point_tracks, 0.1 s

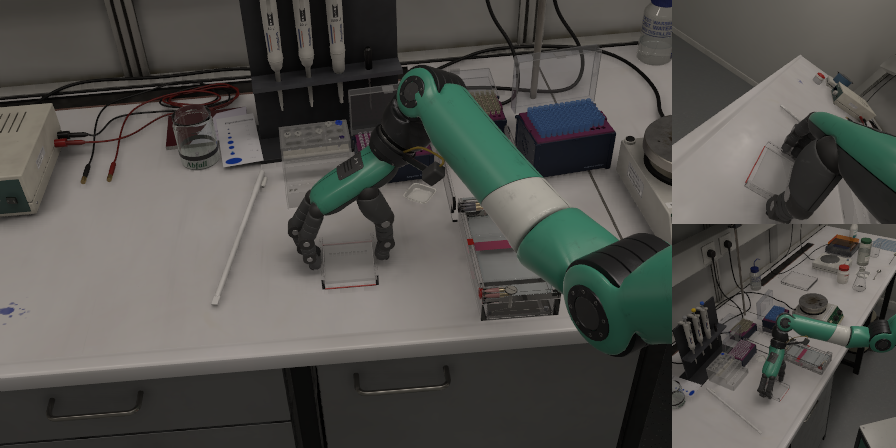R 16 40 1177, 7 77 64, -100 8 1, 77, tips 21 9 153, 30 106 155, 6 106 155. Camera 1711, -7 -77 -64
0: (340.5, 184.8, 1.100)
1: (379.6, 248.1, 1.176)
2: (312.7, 253.7, 1.178)
3: (0.021, 0.009, 0.153)
4: (0.030, 0.106, 0.155)
5: (0.006, 0.106, 0.155)

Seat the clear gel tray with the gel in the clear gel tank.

0: (339.9, 179.2, 1.094)
1: (374.3, 243.6, 1.170)
2: (317.2, 248.4, 1.172)
3: (0.021, 0.015, 0.153)
4: (0.030, 0.100, 0.155)
5: (0.006, 0.103, 0.154)
